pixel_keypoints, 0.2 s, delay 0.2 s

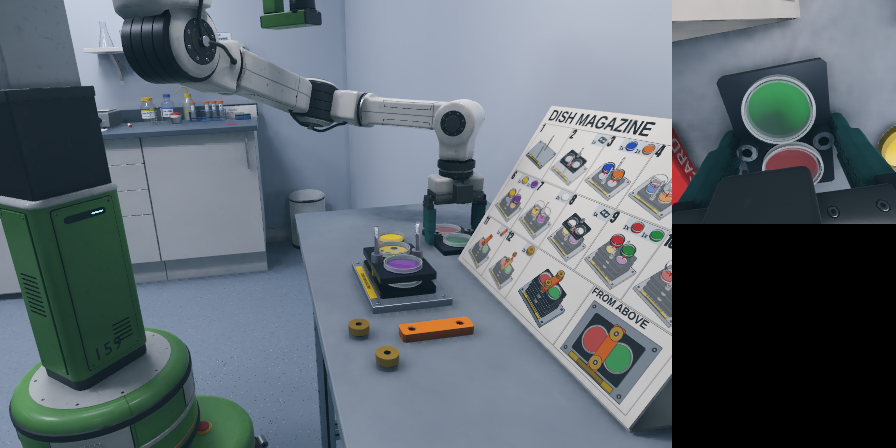R 233 23 913, 4 95 32, -99 8 -13, 87. Base. Camera 333, -4 -95 -31

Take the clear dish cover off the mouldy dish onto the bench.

R618425498642509499588517498 B500500500
